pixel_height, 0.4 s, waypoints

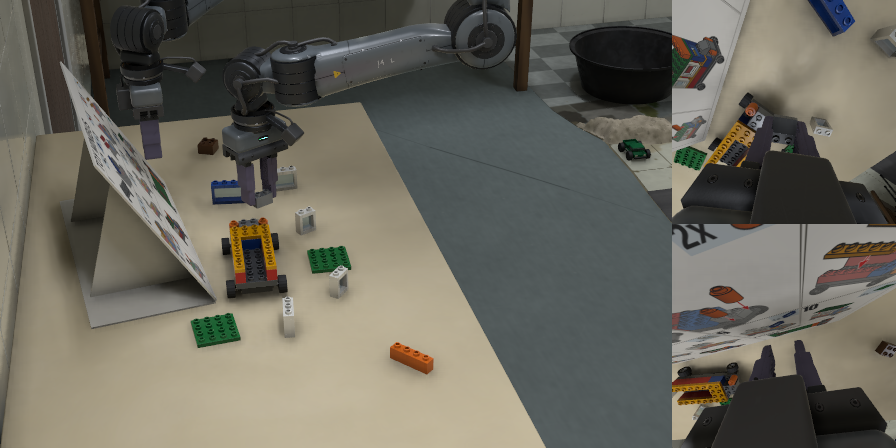R -333 788 1648, 0 100 0, -23 0 97, 29. L -149 834 1560, 0 100 0, 80 0 60, 30. Base. Camera 925, -1 50 87, 100 3 0

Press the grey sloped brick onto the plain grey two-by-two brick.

L250195096500534500488 B500500500
